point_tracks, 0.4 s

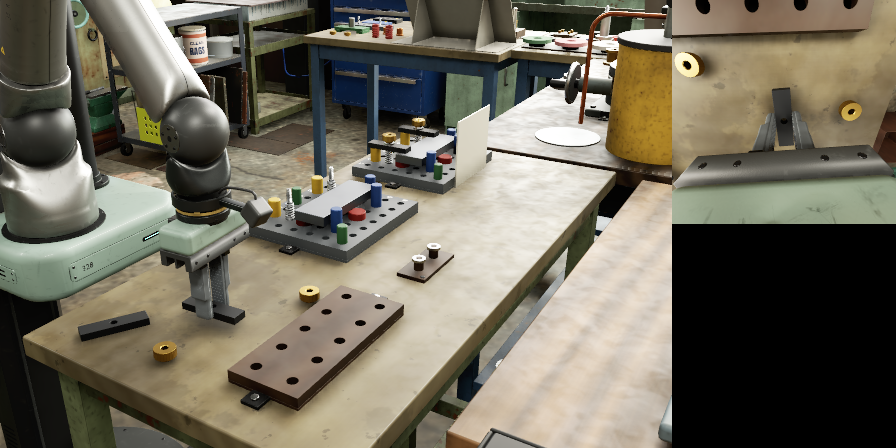R -155 99 912, 2 91 40, -50 36 -79, 21. Base. Camera 483, -2 -91 -40
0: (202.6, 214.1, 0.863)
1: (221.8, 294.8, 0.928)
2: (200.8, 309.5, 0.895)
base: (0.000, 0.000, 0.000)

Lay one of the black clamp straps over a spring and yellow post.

0: (227.7, 163.2, 0.921)
1: (239.4, 245.5, 0.978)
2: (230.1, 251.2, 0.962)
